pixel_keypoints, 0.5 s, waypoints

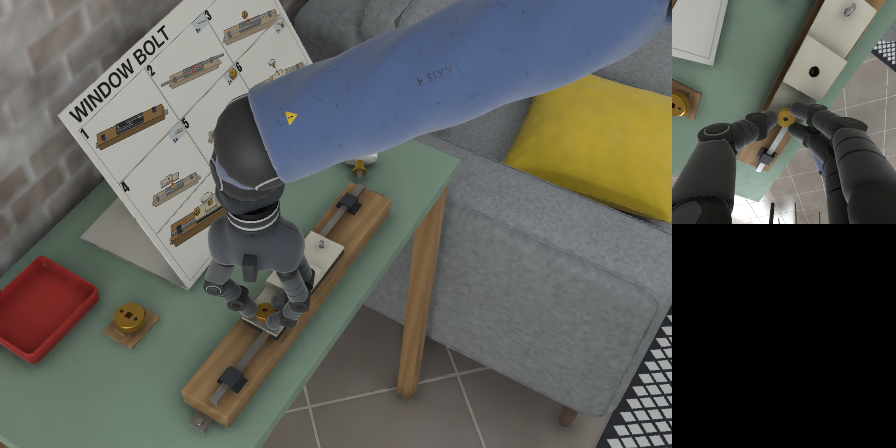R -93 105 1109, -1 64 77, 99 9 -6, 14, tips 0 -19 176, 15 17 177, -15 17 178. Base. Camera 992, 0 -64 -77

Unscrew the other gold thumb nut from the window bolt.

R422539499423633493432617504t500513495i500493498m500490497 B500500500
